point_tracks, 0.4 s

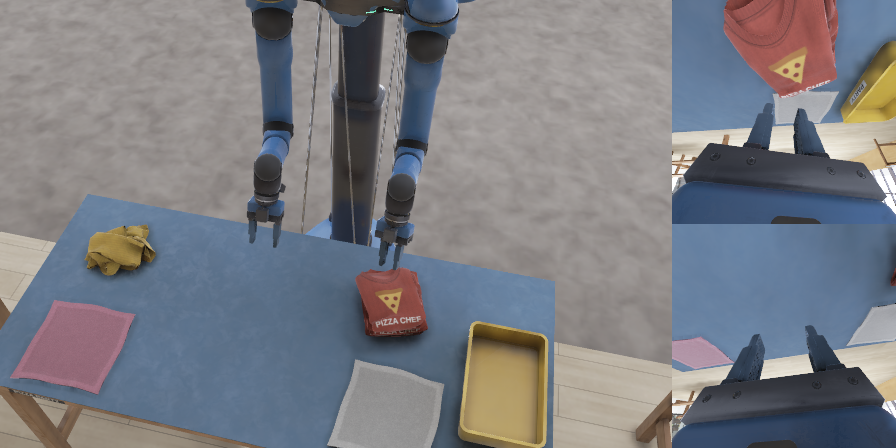R -205 46 1864, -9 89 45, 98 17 -13, 59. L 149 107 1818, -11 92 38, 90 26 -36, 31. Base. Camera 1691, 1 -64 -77
0: (265.3, 200.9, 1.811)
1: (250.1, 236.6, 1.869)
2: (276.6, 241.3, 1.859)
10: (394.9, 221.9, 1.773)
11: (397.0, 264.1, 1.809)
12: (380.1, 259.0, 1.827)
base: (0.000, 0.000, 0.000)

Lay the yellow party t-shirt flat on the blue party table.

0: (265.0, 200.8, 1.811)
1: (249.9, 236.5, 1.869)
2: (276.4, 241.2, 1.859)
10: (394.6, 221.7, 1.773)
11: (396.8, 263.9, 1.809)
12: (379.9, 258.8, 1.827)
base: (0.010, -0.115, 0.005)
